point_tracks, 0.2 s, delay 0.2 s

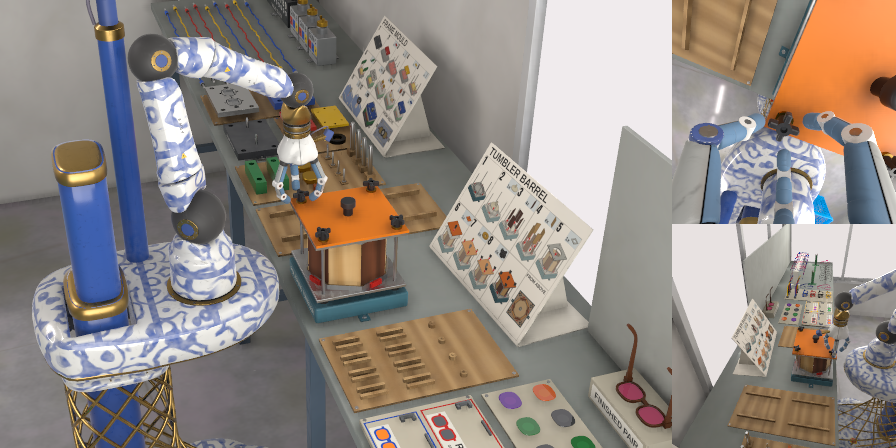R -85 -71 2236, 0 85 53, 20 52 -83, 50, tips 0 -33 146, 29 16 146, -28 16 146. Base. Camera 1349, 0 -85 -53
0: (296.3, 144.1, 2.172)
1: (294.8, 183.8, 2.265)
2: (300.0, 199.2, 2.207)
3: (0.000, -0.033, 0.146)
4: (0.029, 0.016, 0.146)
5: (-0.028, 0.016, 0.146)
base: (0.000, 0.000, 0.000)

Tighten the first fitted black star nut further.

0: (295.7, 119.5, 2.141)
1: (293.2, 157.8, 2.246)
2: (300.7, 179.0, 2.164)
3: (0.000, -0.048, 0.146)
4: (0.041, 0.023, 0.146)
5: (-0.042, 0.024, 0.146)
